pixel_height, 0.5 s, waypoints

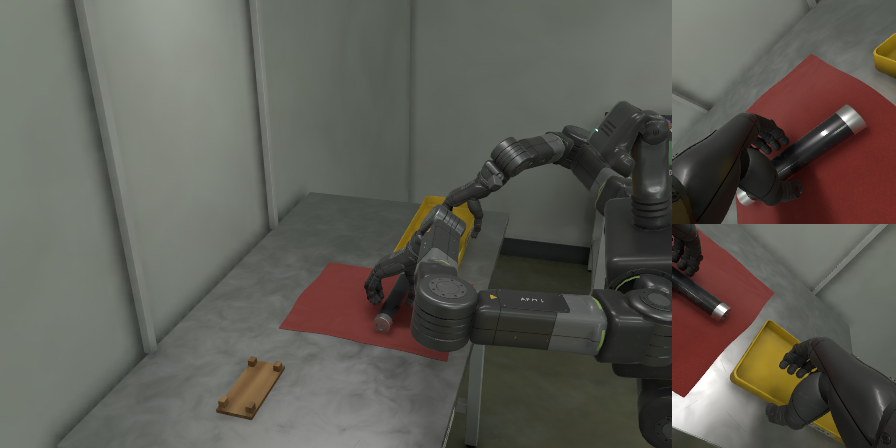R 276 708 1424, 0 100 0, -93 0 35, 52, tips 15 13 124, 21 80 126, 4 80 125, -12 81 122, -28 83 109. L 99 762 1219, -1 100 0, 92 1 -39, 52, tips 15 -13 124, 22 -80 126, 4 -80 125, -13 -81 122, -27 -83 109. Base. Camera 793, -2 43 90, 100 4 0

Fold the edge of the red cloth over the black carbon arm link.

R455253067500500500501t500500500i500500500m500500500l500500500 L404304067500496500500t500501500i500500500m500500500r500500500l500500500 B500500500
